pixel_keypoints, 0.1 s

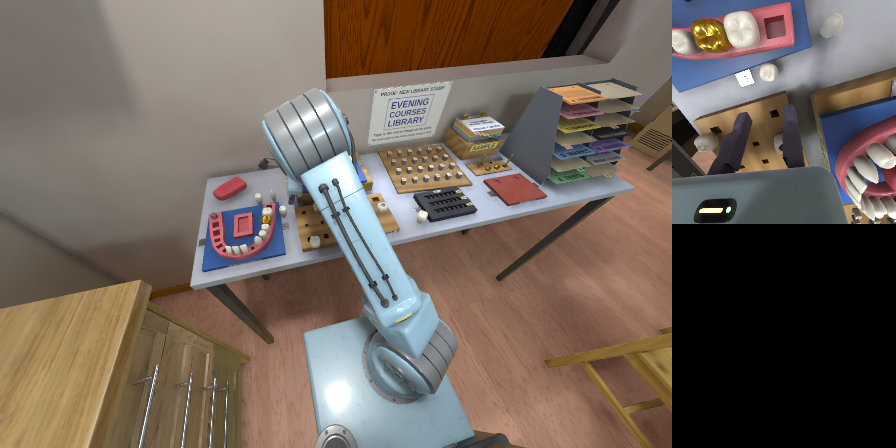R -153 -109 752, -28 59 76, -16 -81 57, 38. Base. Head -14 51. Camera 1534, 0 -63 -78

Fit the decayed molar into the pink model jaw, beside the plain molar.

R469408515469460515468442516
